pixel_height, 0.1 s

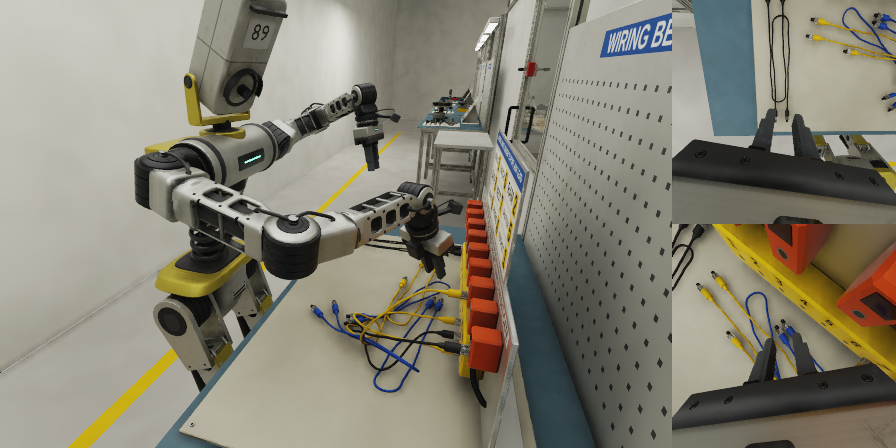R 229 422 751, 35 91 24, 57 0 -82, 24. L 116 269 1120, 17 98 -10, -49 0 -87, 24. Base. Camera 530, 0 38 92, 100 0 0

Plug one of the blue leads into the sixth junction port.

R433271099500496499500 L372165261 B500500500
